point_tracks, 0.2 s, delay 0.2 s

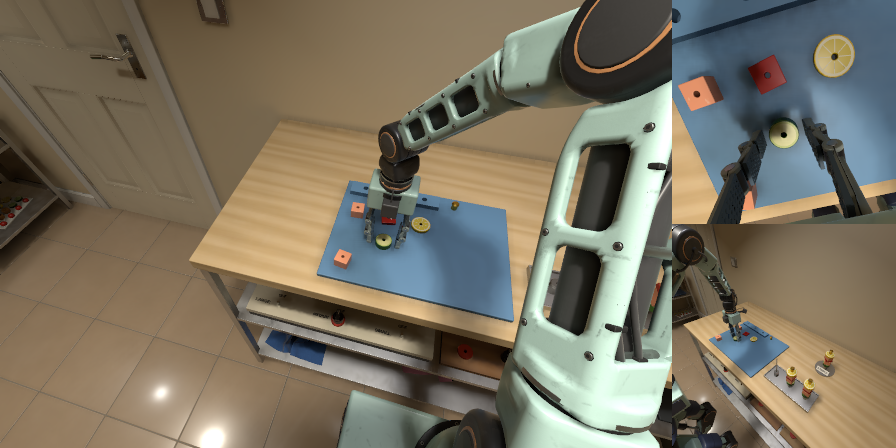R 115 31 771, 0 63 78, 97 20 -16, 54. Base. Camera 659, 0 -63 -78
0: (390.2, 201.8, 0.677)
1: (368.1, 232.6, 0.777)
2: (399.0, 239.1, 0.765)
base: (0.000, 0.000, 0.000)

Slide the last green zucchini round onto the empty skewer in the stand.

0: (390.2, 201.8, 0.677)
1: (371.7, 233.2, 0.775)
2: (395.2, 238.2, 0.766)
